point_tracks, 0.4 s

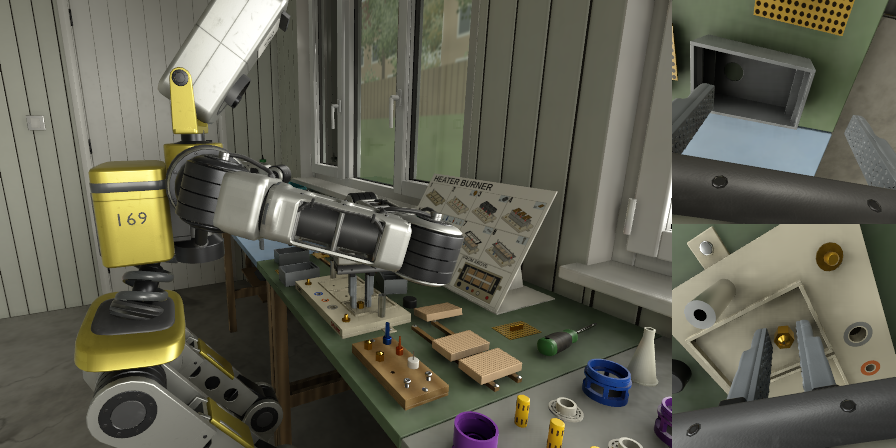R 54 168 848, 1 97 23, -98 5 -18, 22. L -169 59 1197, 1 97 23, -91 10 -40, 110. Base. Camera 398, -1 -97 -23
0: (360.1, 247.5, 0.820)
1: (368.9, 299.3, 0.852)
2: (350.2, 301.0, 0.844)
10: (278.7, 203.8, 1.169)
11: (259.4, 244.7, 1.172)
12: (300.2, 239.6, 1.223)
base: (0.000, 0.000, 0.000)

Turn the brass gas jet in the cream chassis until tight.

0: (360.1, 247.4, 0.821)
1: (362.9, 296.4, 0.867)
2: (355.9, 303.8, 0.830)
10: (278.7, 203.8, 1.169)
11: (259.3, 244.7, 1.172)
12: (300.2, 239.6, 1.223)
